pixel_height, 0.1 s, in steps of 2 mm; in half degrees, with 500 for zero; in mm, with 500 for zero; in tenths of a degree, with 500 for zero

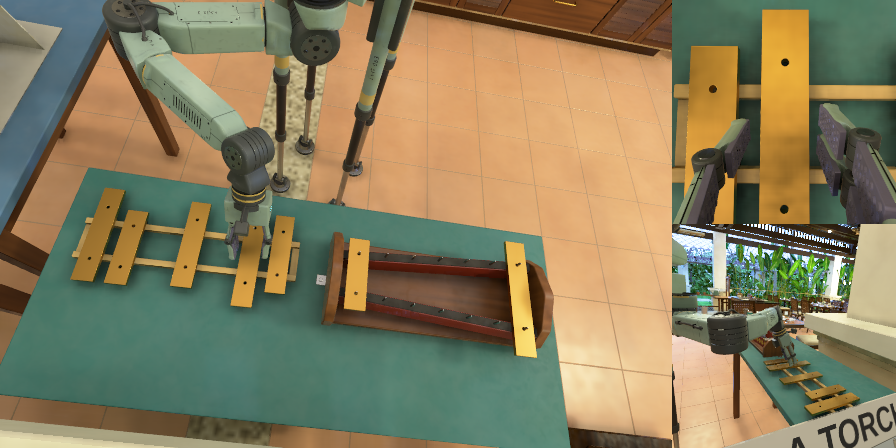R -89 778 273, -3 91 -41, -100 0 8, 54. Base. Camera 1592, 12 91 40, 99 -13 0

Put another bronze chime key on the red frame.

R249250399500500500500 B500500500
